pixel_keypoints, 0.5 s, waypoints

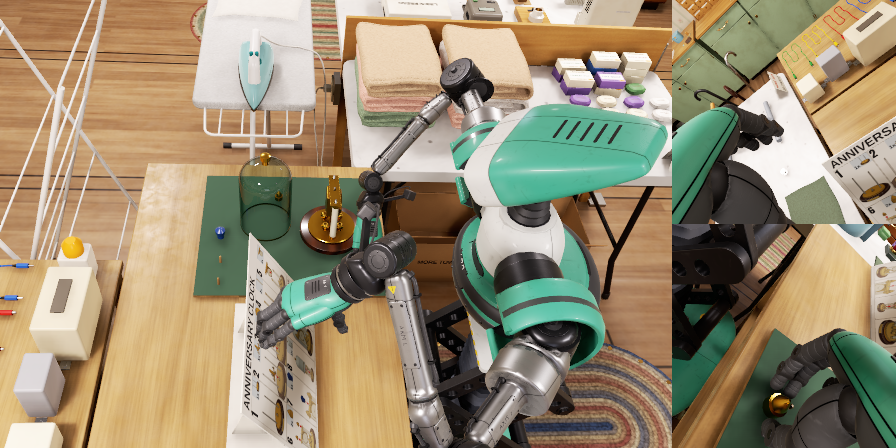R 91 103 1700, -8 68 73, 5 74 -68, 26, tips 15 26 124, 23 67 126, 6 67 125, -10 40 66, -21 39 60. L -49 157 1001, -8 67 73, 100 2 8, 96, tips 15 12 123, 21 -106 124, 4 -106 125, -13 -107 122, -28 -104 102. Base. Camera 1336, 7 -68 -73

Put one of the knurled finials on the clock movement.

R539513500533551497535565503t500506500i500490500m500491500r500500500l500501500 L471580501505652500430651500 B500500500
